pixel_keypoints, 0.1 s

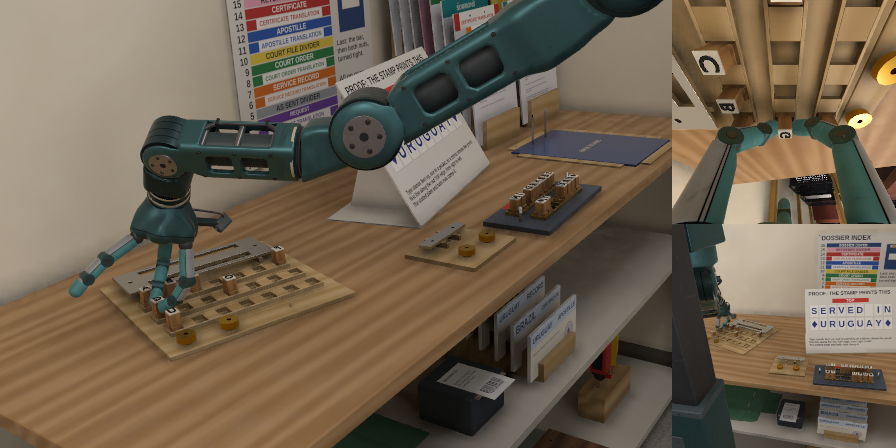R -263 110 1176, -18 97 17, 7 18 -98, 81, tips 0 -14 153, 15 9 150, -99 57 134. Base. Camera 519, -8 -94 -34

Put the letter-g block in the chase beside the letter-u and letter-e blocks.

R328471494322581488311604500t500506497i493496496m500500500 B500500500
